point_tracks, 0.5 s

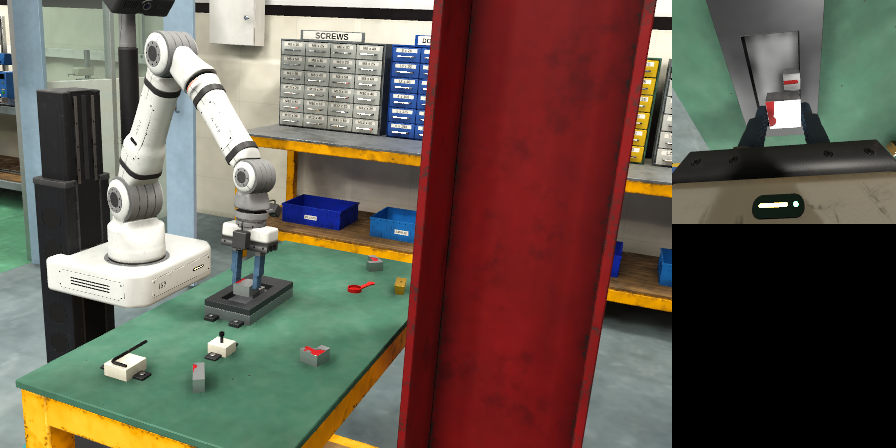R -190 120 1423, -10 98 19, 91 16 -38, 39. Base. Camera 573, 5 -96 -27
0: (249.8, 224.4, 1.400)
1: (233.8, 276.9, 1.434)
2: (257.7, 282.3, 1.411)
base: (0.000, 0.000, 0.000)

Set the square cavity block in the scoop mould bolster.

0: (250.4, 229.6, 1.404)
1: (242.2, 283.6, 1.430)
2: (250.4, 285.5, 1.422)
